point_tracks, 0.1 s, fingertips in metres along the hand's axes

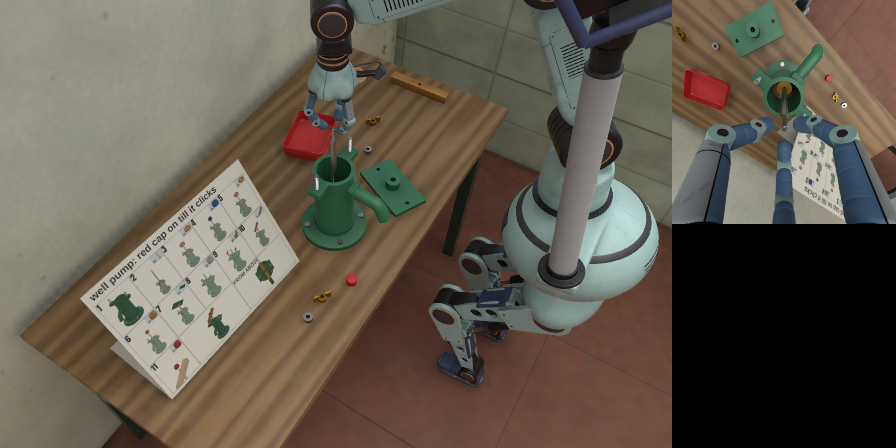R -4 -205 1189, 1 60 80, -38 75 -55, 26, tips 0 -21 146, 18 10 147, -18 11 147. Base. Camera 1897, 0 -60 -80
0: (332.1, 73.5, 1.092)
1: (337.4, 113.7, 1.201)
2: (328.7, 128.6, 1.176)
3 thumb: (0.000, -0.021, 0.146)
4 index: (0.018, 0.010, 0.147)
5 middle: (-0.018, 0.011, 0.147)
base: (0.000, 0.000, 0.000)

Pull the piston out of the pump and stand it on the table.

0: (332.2, 83.6, 1.111)
1: (337.5, 122.2, 1.220)
2: (328.9, 137.1, 1.195)
3 thumb: (0.000, -0.021, 0.147)
